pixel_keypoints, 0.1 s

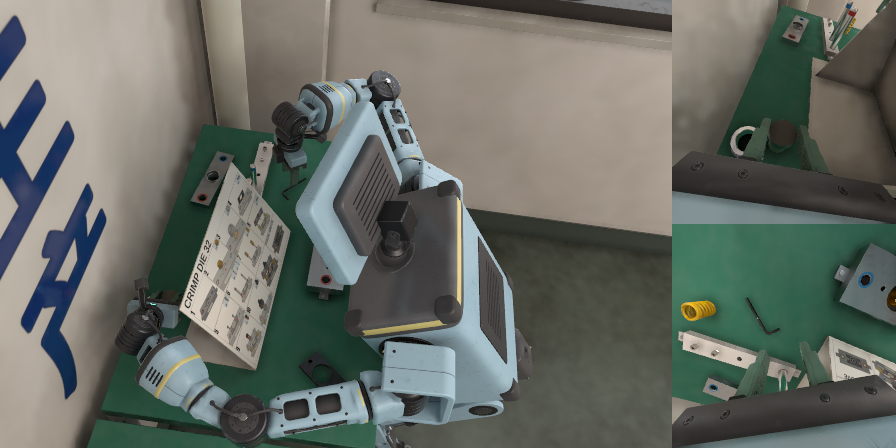R -128 -139 1671, -6 58 81, 45 74 -50, 43. L -416 179 1495, 7 -27 96, 99 13 -4, 36. Base. Camera 2260, 6 -58 -81

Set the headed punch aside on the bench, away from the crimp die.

R453380500 L313638482340608483322605483 B500500500
